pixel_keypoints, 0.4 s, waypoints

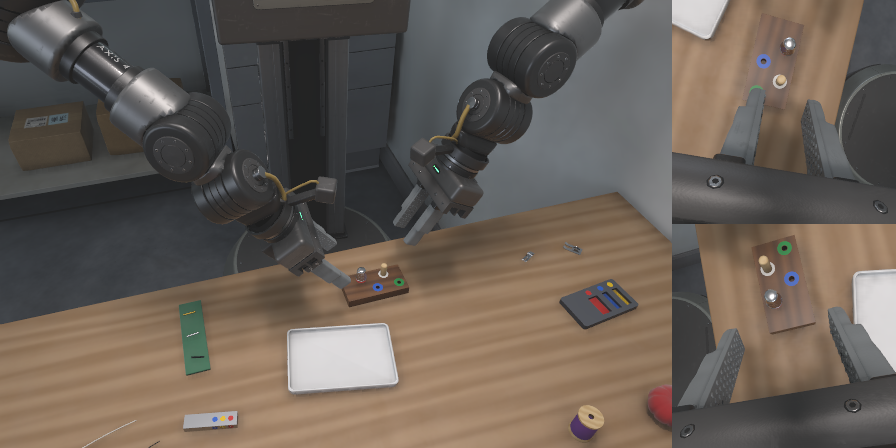R -3 54 758, 58 47 67, 26 67 -69, 66. L 108 6 777, -47 73 49, -32 -66 68, 30. Camera 650, 1 -72 -69

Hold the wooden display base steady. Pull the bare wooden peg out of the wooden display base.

R448505512491527511509590513 L615419507562495507574528507
